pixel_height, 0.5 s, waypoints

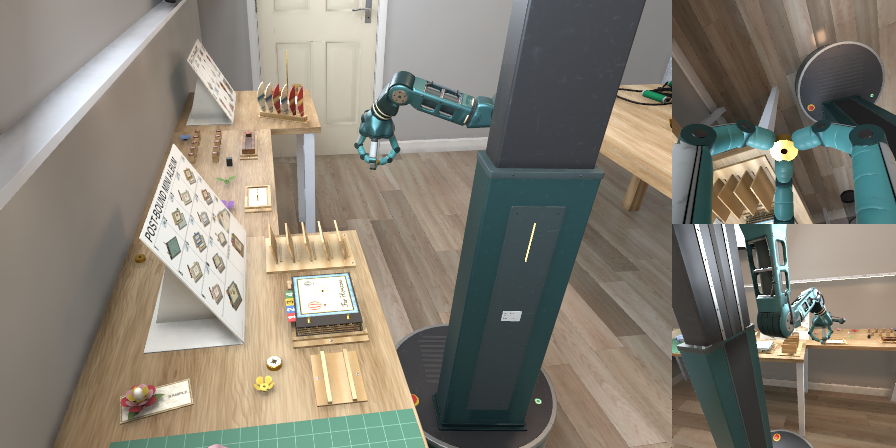R 116 573 1266, 0 100 0, 74 0 -67, 19, tips 0 -18 135, 15 9 135, -15 9 135. Base. Camera 709, 1 52 86, 100 -1 0

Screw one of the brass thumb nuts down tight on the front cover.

R374165135500499500485t500506497i490493492m510493492 B391513357
